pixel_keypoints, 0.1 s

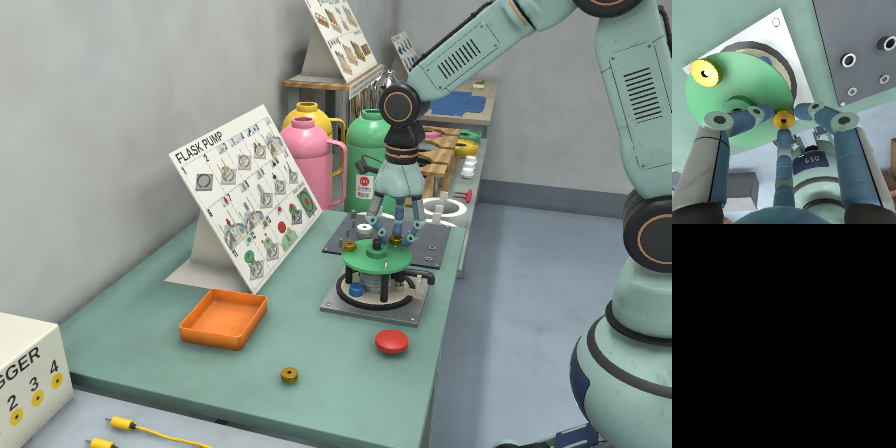R 113 21 1078, -2 91 42, 95 -12 30, 28, tips 0 -22 146, 19 11 147, -19 11 147. Base. Camera 568, 1 -91 -41

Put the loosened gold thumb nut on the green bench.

R563428501551516509566518493t500503500i496497500m504497500 B500500500
